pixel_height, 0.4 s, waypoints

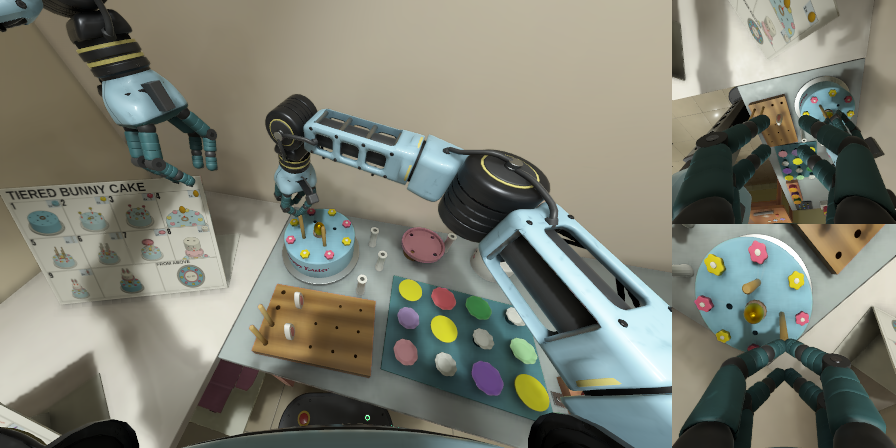R -96 384 396, -12 98 13, -86 -4 -51, 0, tips 18 -5 131, 19 7 132, -19 6 131, -19 -6 131. L -236 217 309, 16 98 -8, 45 0 90, 29, tips 19 23 131, 19 -22 131, -19 -22 131, -19 23 131. Base. Camera 579, 0 75 66, 100 0 0

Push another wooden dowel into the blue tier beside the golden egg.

R297212169500500500501t500510495i500483491m500485492r500515492 L191168362500500500501t500500500i500500501m500500501r500500500 B500500500
